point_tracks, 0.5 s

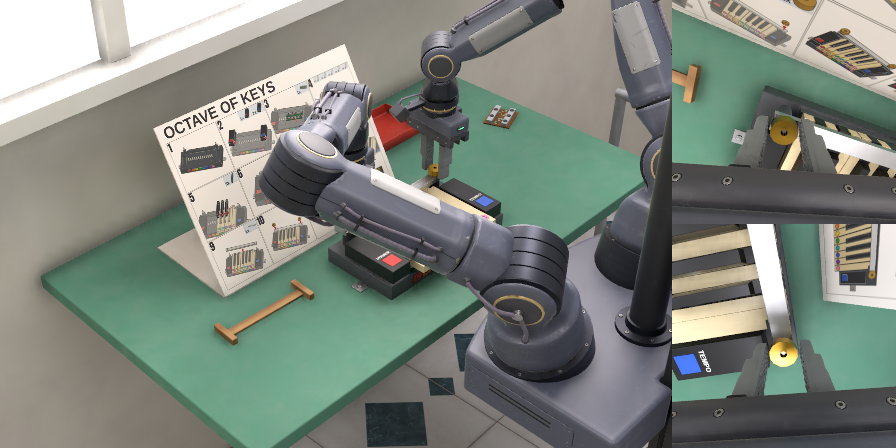R 180 -104 1918, 1 81 59, -64 -45 63, 31. L 19 -8 1794, 1 81 59, 51 -51 69, 31. Base. Camera 1132, -2 -81 -59
0: (437.3, 108.4, 1.847)
1: (444.3, 171.8, 1.902)
2: (424.8, 160.1, 1.934)
10: (345.5, 158.6, 1.724)
11: (353.5, 210.9, 1.812)
12: (338.4, 226.2, 1.777)
base: (0.000, 0.000, 0.000)

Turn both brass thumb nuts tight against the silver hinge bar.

0: (437.3, 108.4, 1.848)
1: (448.0, 163.9, 1.924)
2: (421.2, 168.0, 1.914)
10: (345.1, 158.7, 1.724)
11: (337.7, 211.4, 1.811)
12: (354.8, 225.7, 1.777)
